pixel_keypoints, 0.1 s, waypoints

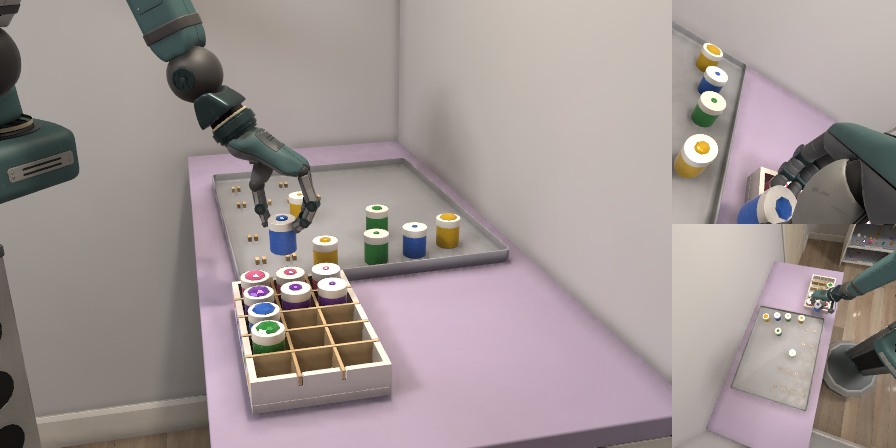R -74 -7 1065, 2 93 37, 97 8 -25, 33, tips 15 20 124, 21 67 125, 4 69 125. Base. Camera 504, -2 -93 -37

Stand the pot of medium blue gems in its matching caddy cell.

R451375420442502424468507424t500513498i500493499m500494498 B500500500
